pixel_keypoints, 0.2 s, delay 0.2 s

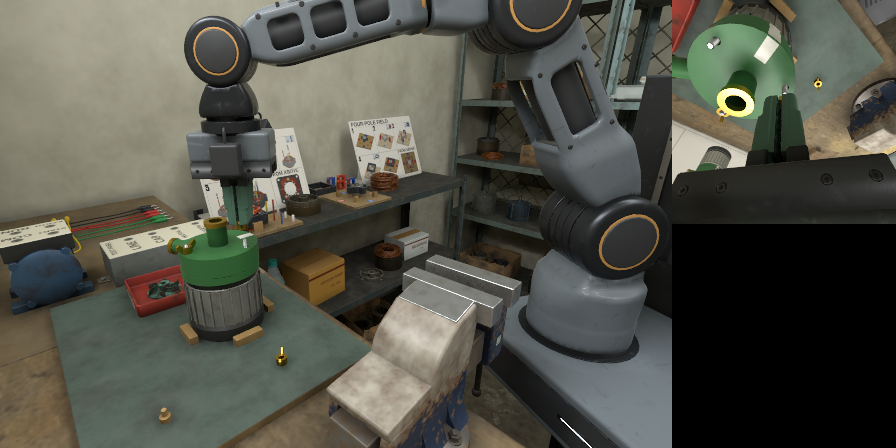R -124 -16 493, 2 94 34, 100 -2 0, 2. Base. Camera 1259, -2 -94 -34

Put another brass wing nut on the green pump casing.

R395352507395492507415491507 B500500500
